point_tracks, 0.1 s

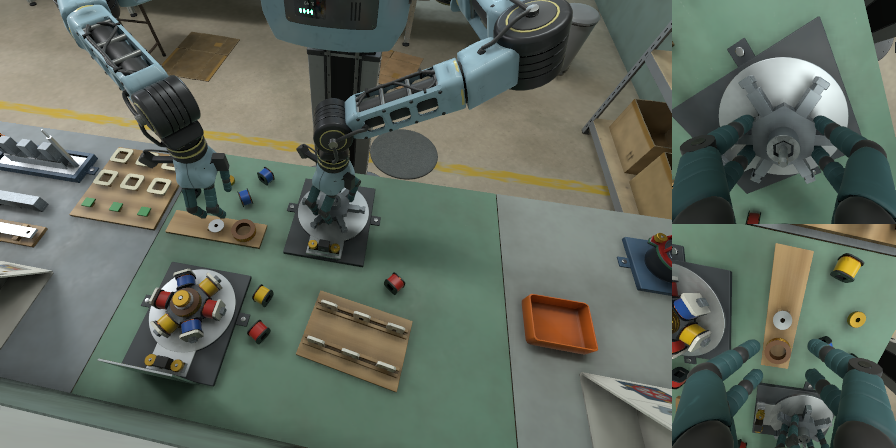R -240 -49 656, 0 53 85, 0 -85 53, 48, tips 19 -32 131, 19 32 131, -19 32 131, -19 -32 131. L -5 -46 738, 0 53 85, 64 -65 41, 60, tips 19 38 131, 19 -38 131, -19 -39 131, -19 38 131. Base. Camera 647, 0 -53 -85
0: (192.0, 155.8, 0.555)
1: (210.4, 212.6, 0.638)
2: (217.3, 184.7, 0.675)
3: (0.019, -0.032, 0.131)
4: (0.019, 0.032, 0.131)
5: (-0.019, 0.032, 0.131)
6: (-0.019, -0.032, 0.131)
10: (332.4, 166.1, 0.637)
11: (344.0, 191.6, 0.755)
12: (320.9, 214.0, 0.722)
13: (0.019, 0.038, 0.131)
14: (0.019, -0.038, 0.131)
15: (-0.019, -0.039, 0.131)
16: (-0.019, 0.038, 0.131)
base: (0.000, 0.000, 0.000)

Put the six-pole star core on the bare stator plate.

0: (192.1, 155.5, 0.555)
1: (210.5, 212.4, 0.638)
2: (217.4, 184.5, 0.675)
4: (0.019, 0.033, 0.131)
10: (332.3, 166.6, 0.638)
11: (342.9, 192.8, 0.755)
12: (321.8, 213.4, 0.725)
13: (0.019, 0.038, 0.132)
14: (0.019, -0.039, 0.131)
15: (-0.019, -0.040, 0.131)
16: (-0.019, 0.037, 0.131)
